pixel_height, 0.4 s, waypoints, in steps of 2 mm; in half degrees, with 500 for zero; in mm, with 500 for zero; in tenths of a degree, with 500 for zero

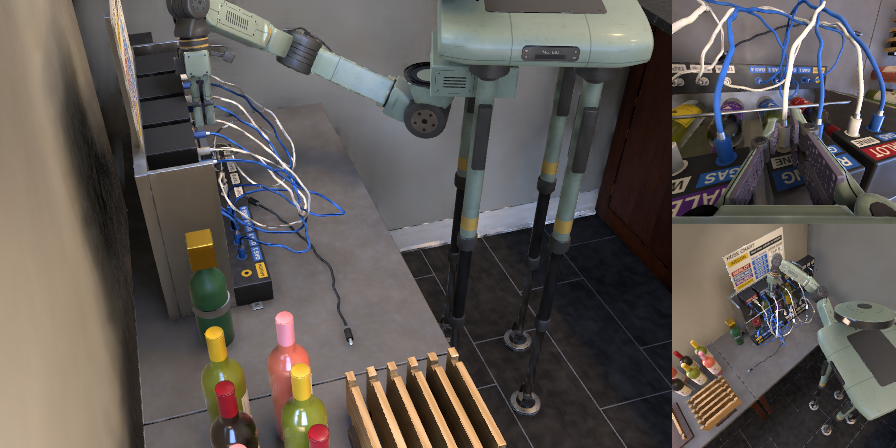R -318 802 1405, 5 95 -31, 26 -31 -91, 14. Base. Camera 1924, -2 62 78, 100 3 0

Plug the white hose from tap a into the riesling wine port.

R194118561499502506486 B500500500
